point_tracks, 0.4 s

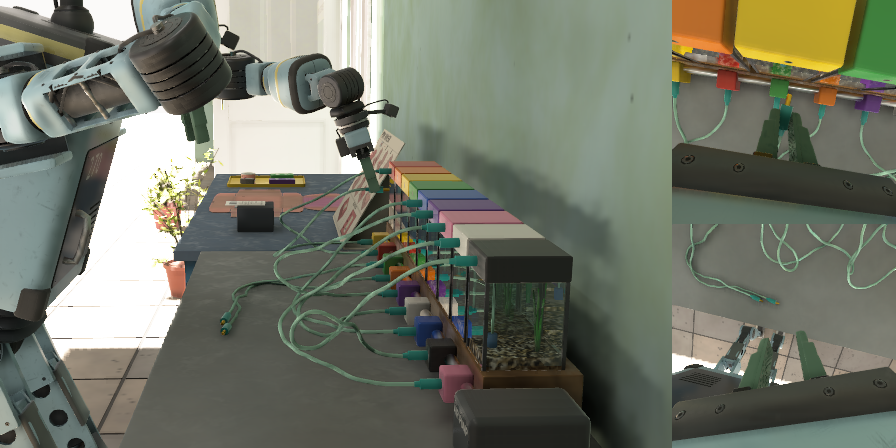R -220 -142 1375, 17 94 30, 50 18 -85, 30. L 77 -78 1772, 32 93 17, 0 18 -98, 12. Base. Camera 1294, 1 -98 -19
0: (178.8, 57.7, 1.340)
1: (190.4, 131.8, 1.397)
2: (201.9, 134.6, 1.354)
10: (354.1, 128.6, 1.751)
11: (373.1, 185.6, 1.756)
12: (372.4, 183.4, 1.787)
base: (0.000, 0.000, 0.000)

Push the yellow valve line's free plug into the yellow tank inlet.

0: (178.6, 57.1, 1.340)
1: (190.3, 131.2, 1.397)
2: (201.8, 134.0, 1.355)
10: (362.1, 125.2, 1.745)
11: (381.7, 181.6, 1.759)
12: (380.6, 180.3, 1.779)
